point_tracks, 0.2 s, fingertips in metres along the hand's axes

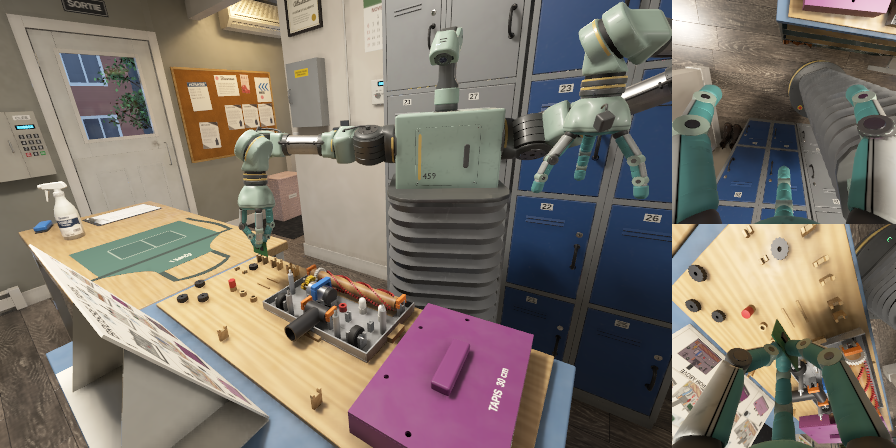R -205 46 822, -1 98 20, 99 4 -17, 0, tips 0 -7 146, 8 5 146, -7 3 146. L 460 -76 578, 8 94 34, -100 6 6, 142, tips 0 82 147, 71 -41 147, -71 -41 147. Base. Camera 445, -7 -94 -34
0: (255.3, 195.3, 0.798)
1: (253.7, 240.4, 0.824)
2: (260.9, 240.7, 0.821)
3 thumb: (0.000, -0.007, 0.146)
4 index: (0.008, 0.005, 0.146)
5 middle: (-0.007, 0.003, 0.146)
10: (596.1, 113.8, 0.537)
11: (537.5, 185.0, 0.583)
12: (628.6, 179.2, 0.573)
13 thumb: (0.000, 0.082, 0.147)
14 index: (0.071, -0.041, 0.147)
15 middle: (-0.071, -0.041, 0.147)
base: (0.000, 0.000, 0.000)

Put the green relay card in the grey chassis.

0: (273.9, 198.8, 0.749)
1: (272.3, 246.8, 0.774)
2: (280.0, 247.1, 0.771)
3 thumb: (0.000, 0.004, 0.140)
4 index: (-0.006, -0.003, 0.137)
5 middle: (0.007, -0.003, 0.137)
10: (596.0, 113.6, 0.538)
11: (537.4, 184.8, 0.583)
12: (628.5, 179.0, 0.573)
